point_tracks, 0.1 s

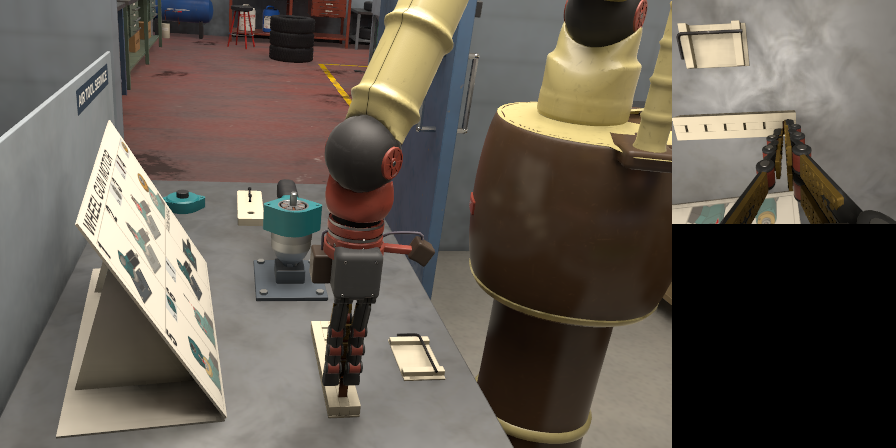R 6 180 786, -8 92 38, 15 39 -91, 2. Base. Camera 527, 8 -92 -39
0: (348.8, 282.4, 0.740)
1: (338.6, 362.7, 0.796)
2: (341.3, 373.2, 0.776)
base: (0.000, 0.000, 0.000)

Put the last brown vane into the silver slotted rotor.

0: (349.7, 272.0, 0.734)
1: (339.4, 354.0, 0.789)
2: (341.9, 363.5, 0.771)
